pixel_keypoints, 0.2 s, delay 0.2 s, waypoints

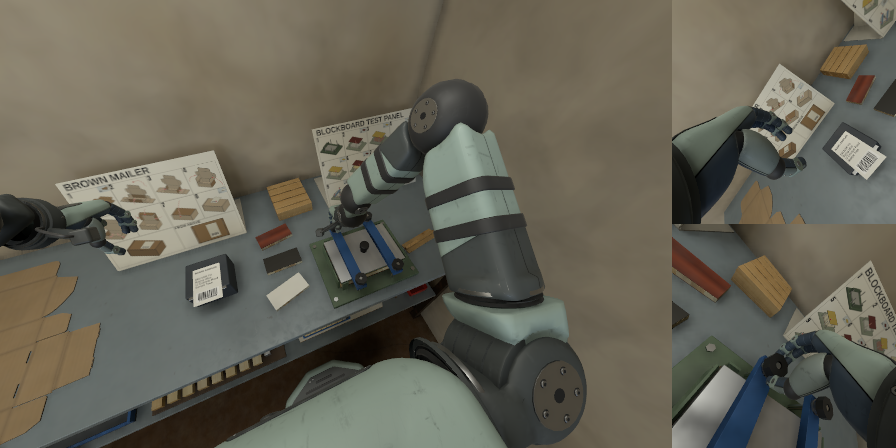R 0 9 735, 0 61 79, -27 -77 58, 24, tips 12 24 104, 21 61 105, 5 60 105, -8 36 47. L -391 27 412, 0 60 80, 23 78 -58, 36, tips 12 -15 104, 20 -63 105, 6 -63 105, -8 -34 55. Base. Head -23 53. Camera 694, 0 -61 -80

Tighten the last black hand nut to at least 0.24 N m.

R498465502500507507498497496t513530486i496482495m500490497r500500500 L225451502283538505292505498t500500500i499500500m500500500r500500500 B500500500 E503500
